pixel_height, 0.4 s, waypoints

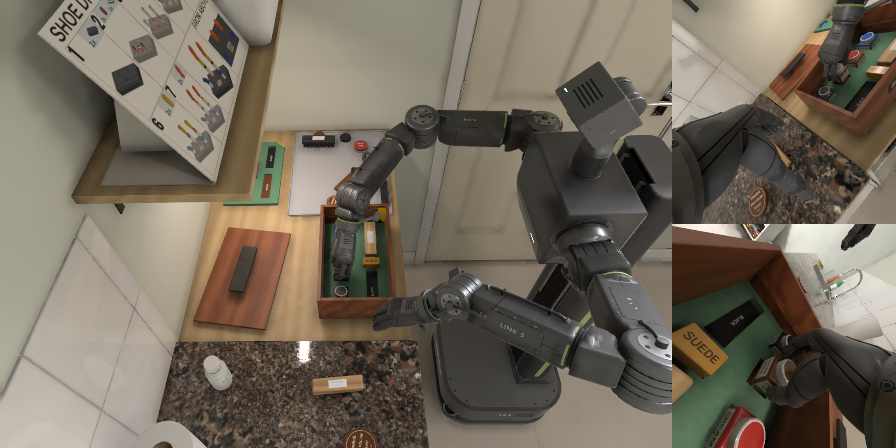R -17 1031 677, -26 96 -4, 0 -4 -100, 35, tips 13 15 104, 20 63 105, 5 63 105, -8 35 47, -18 35 43. L 113 898 446, 0 100 0, 97 0 -26, 81, tips 13 10 103, 18 -89 104, 3 -90 105, -11 -90 102, -24 -88 86. Base. Camera 1088, -2 78 63, 100 3 0

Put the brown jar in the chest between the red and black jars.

R342269050503499501485t501521495i499490498m500490497r500500500l501499501 L400321191 B500500500
